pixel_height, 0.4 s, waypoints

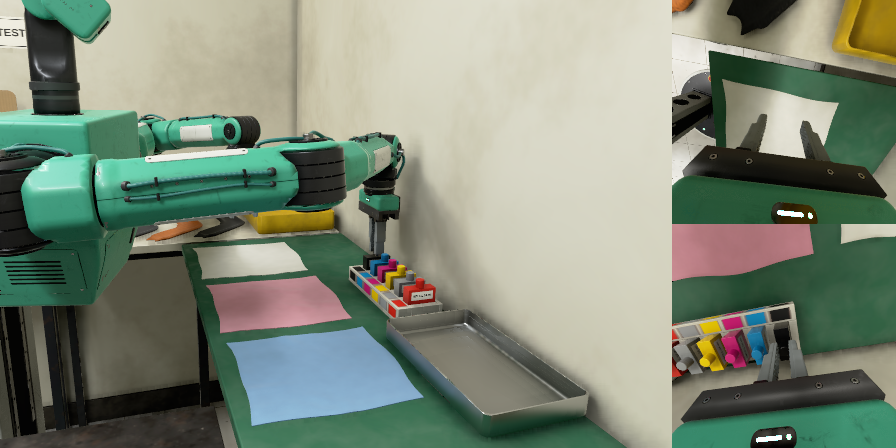R 96 349 1161, 1 100 0, -33 1 94, 15. L -230 333 1389, 0 100 0, 94 0 33, 50. Base. Camera 428, 1 25 97, 100 -2 0

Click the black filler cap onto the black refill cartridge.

R376248074500500500493 L242212095 B500500500
